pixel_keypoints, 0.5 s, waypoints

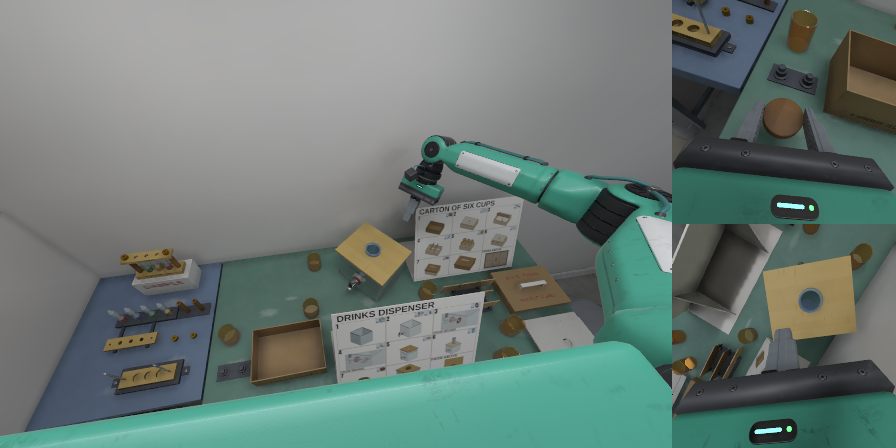R 218 -22 760, -26 83 50, -75 -50 44, 0. L -302 506 658, -25 -22 94, 95 -25 20, 50. Base. Camera 898, 0 -65 -76

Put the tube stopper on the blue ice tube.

R587434500 L404749510422686507399695511 B500500500
